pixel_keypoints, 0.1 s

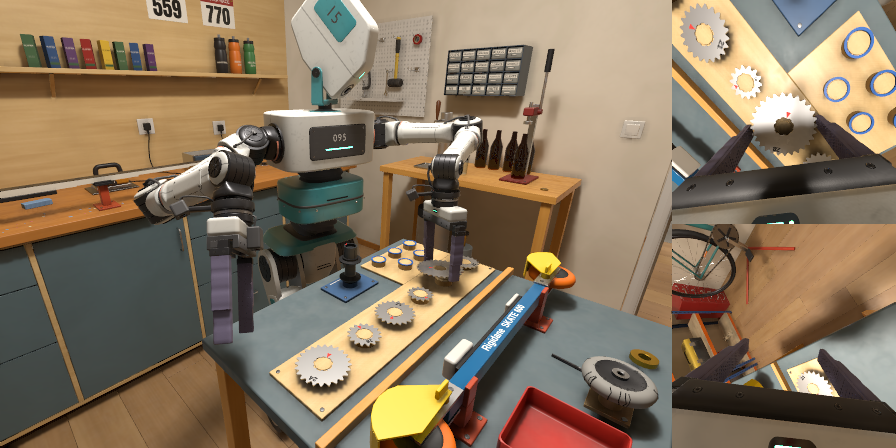R -155 164 547, 8 98 -19, -2 19 98, 128. L 272 111 918, 2 96 27, -25 -26 93, 116. Base. Camera 481, 0 -93 -36

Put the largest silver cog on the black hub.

R398541500 L589480521582545489603554491
